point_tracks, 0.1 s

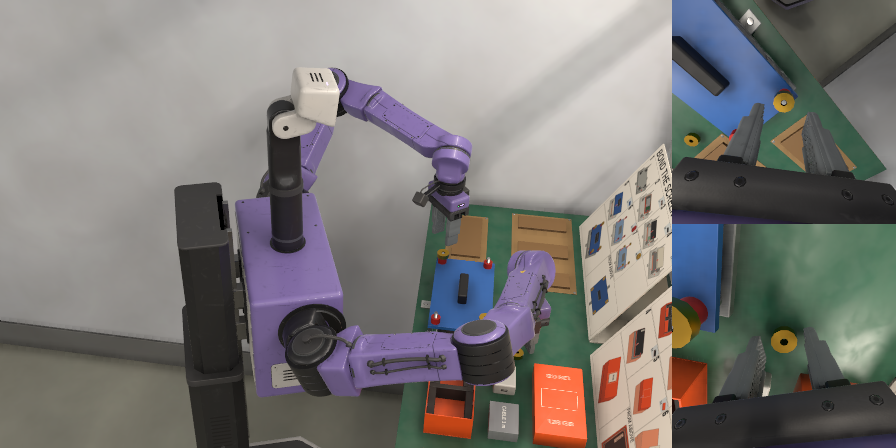R 381 259 1843, 0 81 59, 97 -14 20, 42. L 247 21 1993, 0 81 59, -47 -52 71, 42. Base. Camera 1325, 0 -81 -59
0: (524.4, 303.6, 1.772)
1: (503.0, 349.2, 1.837)
2: (530.6, 344.1, 1.849)
10: (447.9, 188.5, 1.922)
11: (436.3, 225.3, 2.015)
12: (451.7, 239.8, 1.971)
base: (0.000, 0.000, 0.000)

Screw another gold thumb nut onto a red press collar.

0: (523.6, 308.1, 1.779)
1: (502.4, 353.3, 1.844)
2: (529.9, 348.2, 1.856)
10: (447.8, 188.5, 1.922)
11: (436.2, 225.4, 2.015)
12: (451.6, 239.9, 1.971)
